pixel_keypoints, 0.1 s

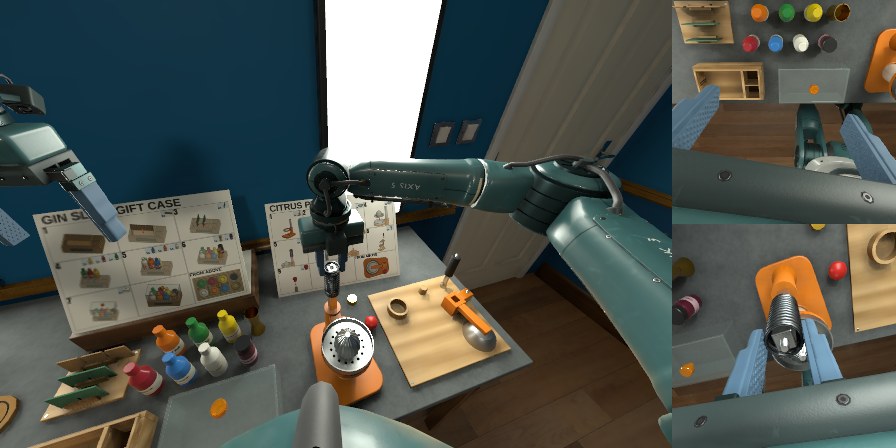R -9 88 464, 0 79 61, 97 -16 21, 32. L -338 10 276, 0 79 61, 100 -4 4, 110. Base. Camera 617, 0 -80 -60

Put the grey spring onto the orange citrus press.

R494514551490578550500575536 L136358501 B500500500
